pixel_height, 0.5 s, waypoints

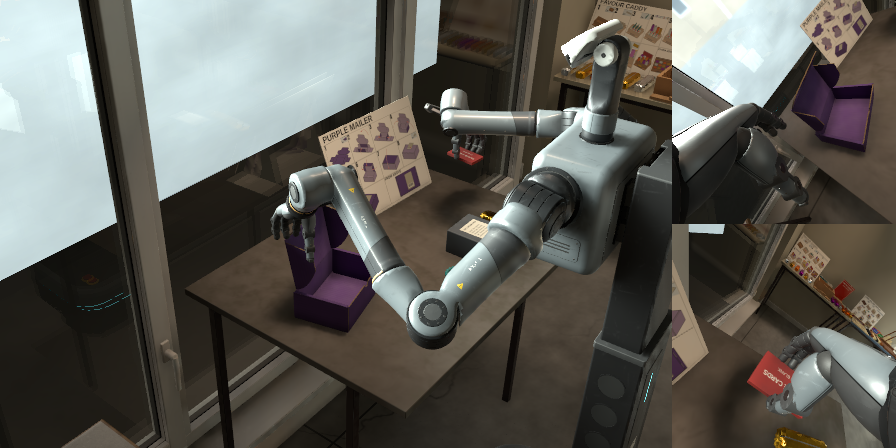R 390 1075 2167, -1 100 1, 69 0 73, 53, tips 17 11 124, 27 81 125, 6 81 125, -15 78 121. L -80 945 1449, 1 100 -1, 43 -2 -90, 93, tips 16 8 123, 29 -102 125, 6 -101 125, -17 -101 121. Camera 1263, 0 53 85, 100 0 0

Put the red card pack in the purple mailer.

R442177187500445499485t501514499i499492499m500495499r500499500 L299242319500500500499t500500500i500500500m500500500r500500500
